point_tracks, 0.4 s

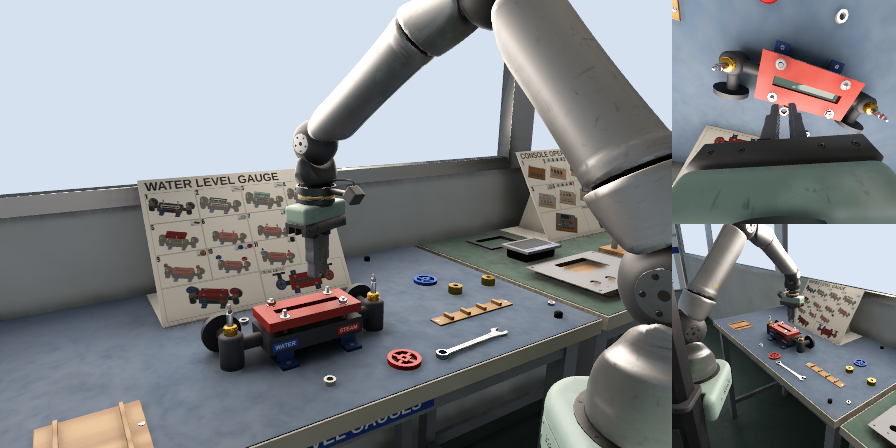R -33 80 861, 1 97 24, -62 19 -76, 12. Camera 1262, 0 -97 -24
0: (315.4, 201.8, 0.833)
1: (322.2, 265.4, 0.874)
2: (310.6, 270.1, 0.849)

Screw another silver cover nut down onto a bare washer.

0: (296.1, 202.2, 0.782)
1: (298.1, 270.4, 0.820)
2: (297.7, 274.4, 0.800)
